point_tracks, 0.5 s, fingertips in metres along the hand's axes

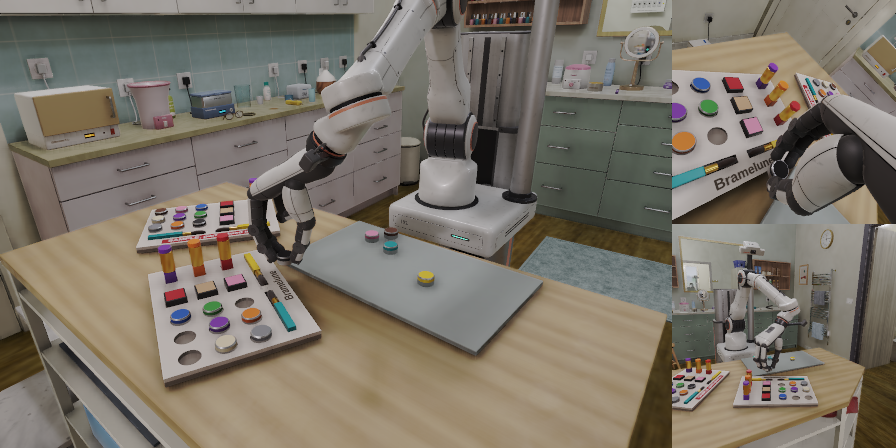R -89 48 781, 4 91 42, -89 -16 43, 21, tips 22 45 176, 34 87 178, 9 88 177, -15 61 79, -31 60 73. Base. Camera 421, -3 -91 -40
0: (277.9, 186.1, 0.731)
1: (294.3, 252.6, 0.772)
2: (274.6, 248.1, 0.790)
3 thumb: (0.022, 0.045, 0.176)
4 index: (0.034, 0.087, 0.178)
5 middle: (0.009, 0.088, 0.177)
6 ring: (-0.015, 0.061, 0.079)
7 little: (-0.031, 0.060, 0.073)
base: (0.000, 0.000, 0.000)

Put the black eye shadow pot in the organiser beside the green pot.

0: (234.7, 215.2, 0.665)
1: (250.6, 285.5, 0.709)
2: (237.5, 281.6, 0.721)
3 thumb: (0.022, 0.055, 0.173)
4 index: (0.033, 0.083, 0.177)
5 middle: (0.009, 0.084, 0.176)
6 ring: (-0.015, 0.062, 0.079)
